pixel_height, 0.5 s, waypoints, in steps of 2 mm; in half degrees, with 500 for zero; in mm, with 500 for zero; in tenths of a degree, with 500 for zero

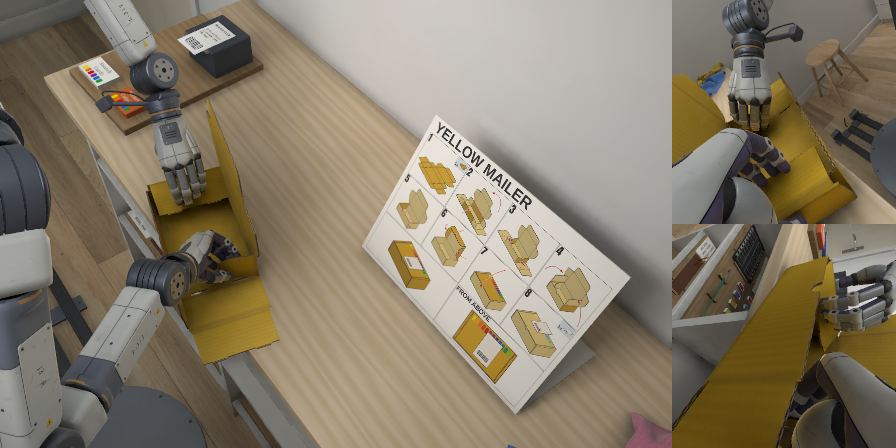R -205 1024 743, 58 78 21, -31 -3 95, 0, tips 13 35 123, 21 47 125, 4 46 125, -13 45 120, -27 48 109. L -310 985 913, 3 99 -10, -36 10 93, 48, tips 16 -20 124, 21 -80 125, 4 -86 125, -13 -79 121, -27 -82 109. Base. Camera 1907, 0 77 64, 100 0 0

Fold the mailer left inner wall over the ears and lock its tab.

R224274435498500502500t507537480i498478488m502489494r502497500l500500500 L179190460501501500486t500491499i500503500m500503500r500501500l500502500 B500500500
